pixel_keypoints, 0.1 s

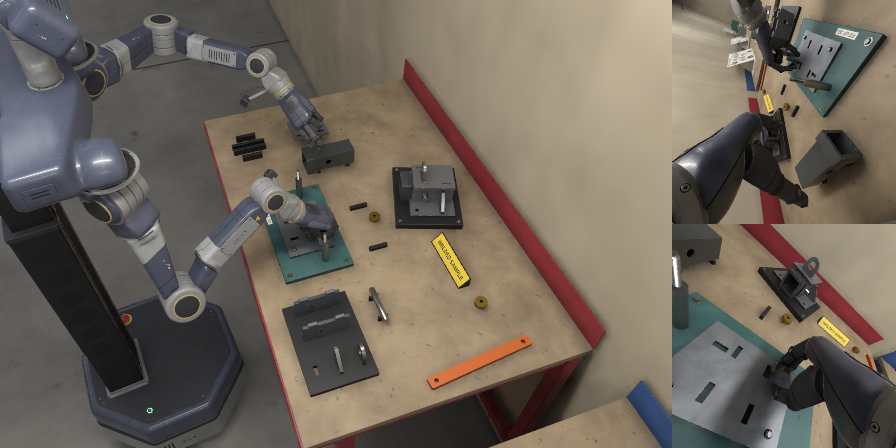R -47 28 1498, 2 64 77, 94 -26 20, 20, tips 15 29 125, 24 65 126, 6 64 125, -10 41 62, -21 39 57. L -60 -252 1615, 53 40 75, -33 -72 62, 96, tips 16 12 123, 24 -106 124, 6 -107 125, -10 -40 66, -21 -39 60. Base. Camera 1197, 0 -65 -76

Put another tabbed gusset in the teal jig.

R479465495472515494489508496t500499500i500500500m500501500r500500502l500500501 L452329500t500500500i499500501m500501500r500500500l500500500 B500500500
